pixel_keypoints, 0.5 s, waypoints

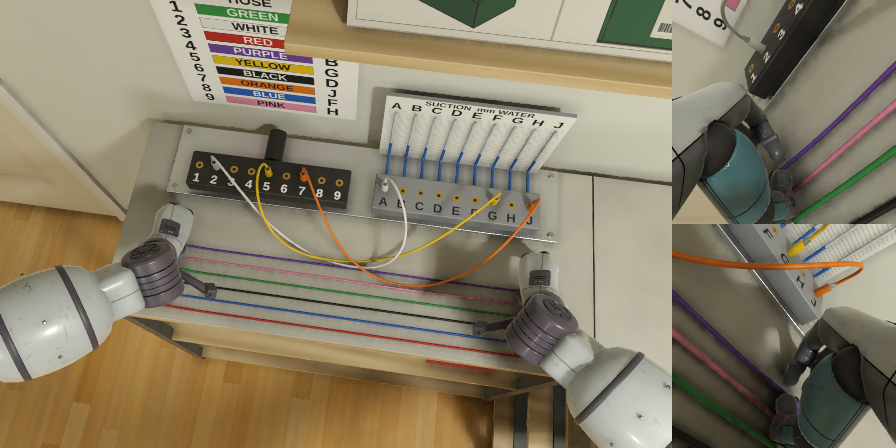R 393 132 1112, 37 35 86, 14 -93 32, 2, tips 24 42 133, 27 75 135, 9 54 93. L -334 36 1153, -37 27 89, -14 93 -34, 2, tips 24 -42 133, 27 -75 135, 8 -54 93. Base. Camera 1094, -1 -35 -94

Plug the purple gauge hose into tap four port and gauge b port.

R695575503700606503700594501t500504501i500496501m500500500 L341503503333532503335521502t500495500i500505500m500500500 B500500500
